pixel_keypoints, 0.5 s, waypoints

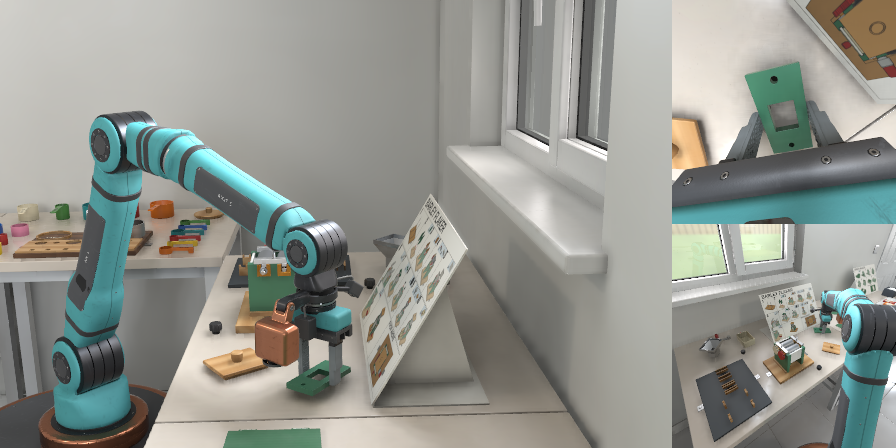R -29 256 1343, 2 97 24, 82 12 -57, 55. Camera 586, -2 -97 -24

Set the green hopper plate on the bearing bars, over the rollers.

R462499590448588581480593597
